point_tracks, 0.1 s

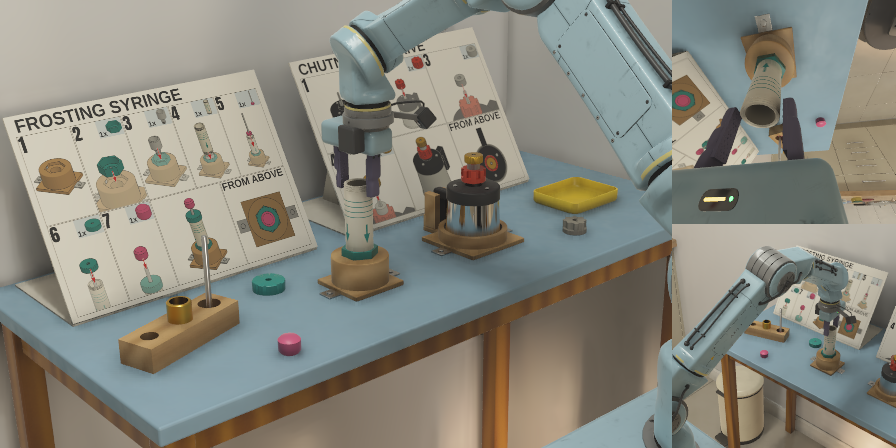R 47 -52 1557, 4 94 35, 67 24 -70, 51. Base. Camera 644, -3 -94 -34
0: (366.8, 101.9, 1.515)
1: (351.7, 180.5, 1.582)
2: (386.8, 191.5, 1.532)
base: (0.000, 0.000, 0.000)

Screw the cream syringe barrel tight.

0: (370.6, 100.4, 1.523)
1: (349.0, 181.5, 1.579)
2: (395.6, 187.0, 1.550)
